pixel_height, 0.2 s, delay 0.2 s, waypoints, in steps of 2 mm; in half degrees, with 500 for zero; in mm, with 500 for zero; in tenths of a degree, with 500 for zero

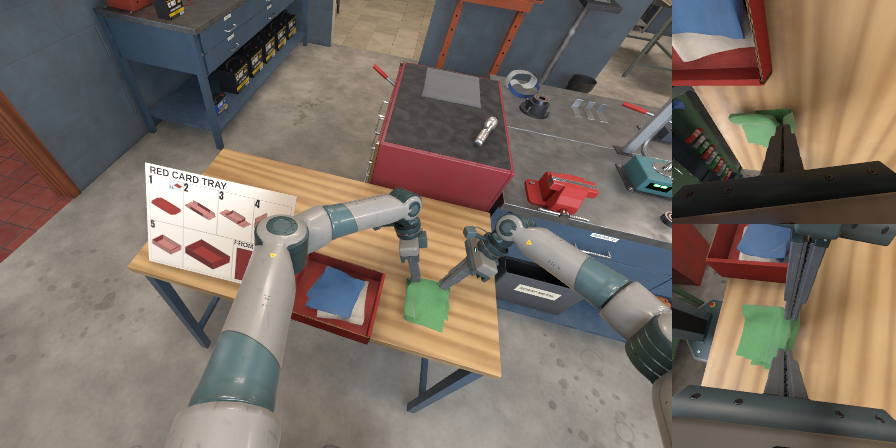R 385 794 433, -37 92 -11, 22 21 95, 3. L 303 795 454, 34 90 -28, 23 21 95, 2. Base. Camera 1650, 6 78 62, 100 -8 0

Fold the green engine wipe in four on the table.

R440278411492500501497 L413271411493500503498 B500500500
